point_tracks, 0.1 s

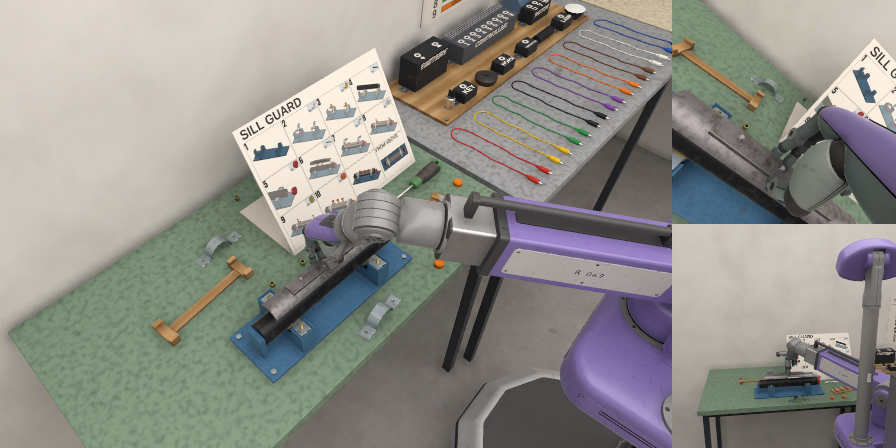R -24 70 1009, 2 66 75, -71 -52 47, 20, tips 16 30 122, 25 65 123, 6 64 123, -8 29 64, -16 31 56. Base. Camera 929, -2 -66 -75
0: (319.6, 217.9, 0.919)
1: (329.6, 266.1, 1.000)
2: (314.9, 254.5, 1.019)
3: (0.016, 0.030, 0.122)
4: (0.025, 0.065, 0.123)
5: (0.006, 0.064, 0.123)
6: (-0.008, 0.029, 0.064)
7: (-0.016, 0.031, 0.056)
base: (0.000, 0.000, 0.000)

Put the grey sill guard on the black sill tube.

0: (319.5, 217.0, 0.918)
1: (326.7, 263.0, 1.002)
2: (317.6, 255.9, 1.014)
3: (0.020, 0.067, 0.102)
4: (0.021, 0.043, 0.117)
5: (0.005, 0.046, 0.114)
6: (-0.008, 0.029, 0.063)
7: (-0.016, 0.031, 0.058)
